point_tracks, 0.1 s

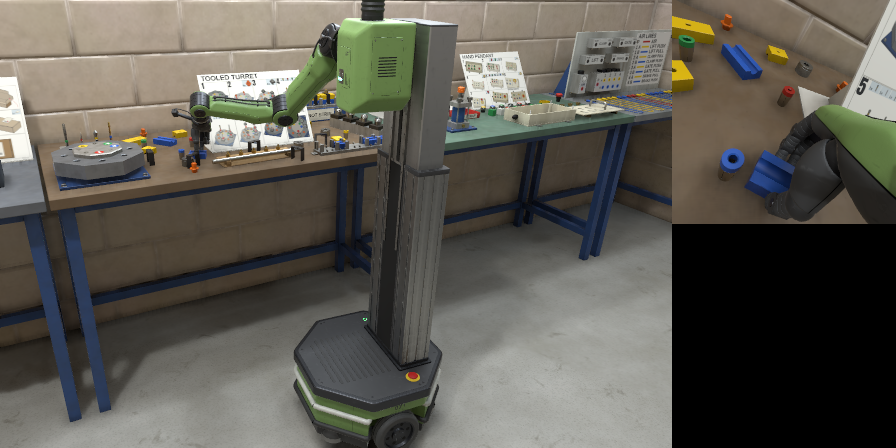R -503 -263 1992, -12 91 39, -10 -40 91, 35, tips 15 22 124, 24 72 125, 6 72 125, -10 40 64. Base. Camera 1472, 3 -91 -41
0: (197.7, 118.2, 1.945)
1: (195.9, 152.9, 1.967)
2: (197.8, 148.7, 2.017)
3: (0.015, 0.022, 0.124)
4: (0.024, 0.072, 0.125)
5: (0.006, 0.072, 0.125)
6: (-0.010, 0.040, 0.064)
base: (0.000, 0.000, 0.000)

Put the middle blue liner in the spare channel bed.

0: (197.3, 115.8, 1.940)
1: (195.8, 150.0, 1.969)
2: (197.2, 146.9, 2.006)
3: (0.017, 0.050, 0.115)
4: (0.022, 0.057, 0.121)
5: (0.006, 0.057, 0.120)
6: (-0.010, 0.040, 0.061)
